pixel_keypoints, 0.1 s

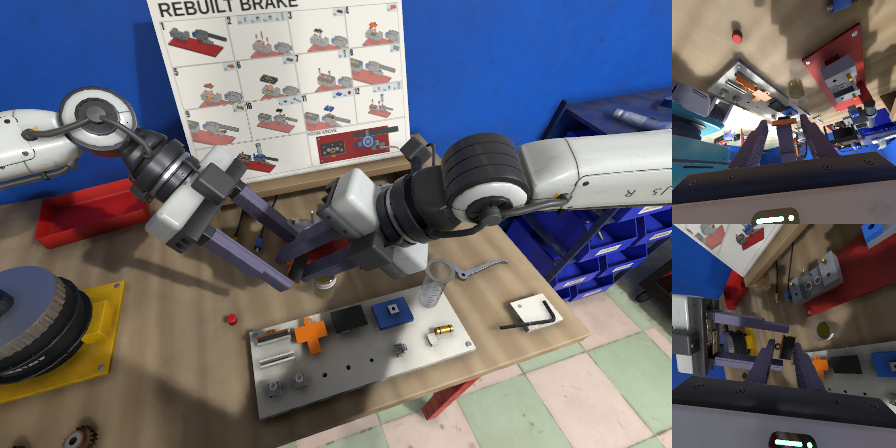R -53 54 433, -69 36 63, 69 59 42, 34. L -64 51 433, 69 60 41, 23 -72 66, 60. Base. Head 0 48. Camera 482, 0 -67 -74

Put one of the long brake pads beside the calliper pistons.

R527510494457548512467561479 L370463484455513487434582485 B500500500 E500500
